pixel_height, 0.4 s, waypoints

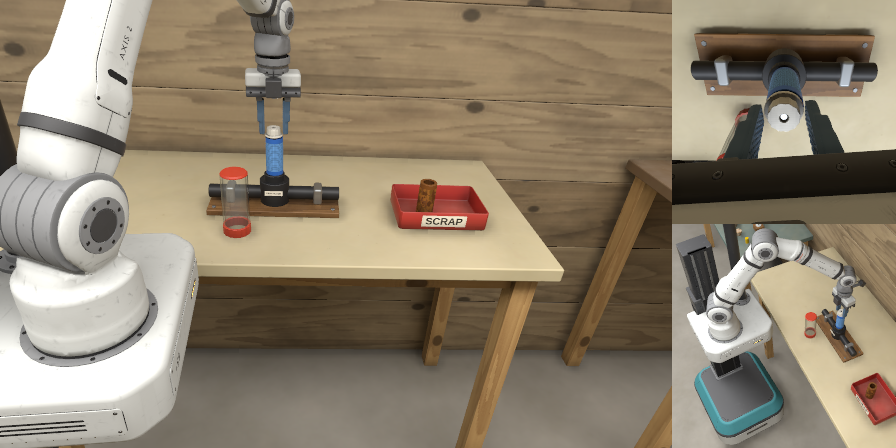R -117 360 990, 0 100 0, 99 0 14, 39. Base. Camera 552, 3 52 86, 100 -5 0

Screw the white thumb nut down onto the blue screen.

R273127193500416500500 B500500500
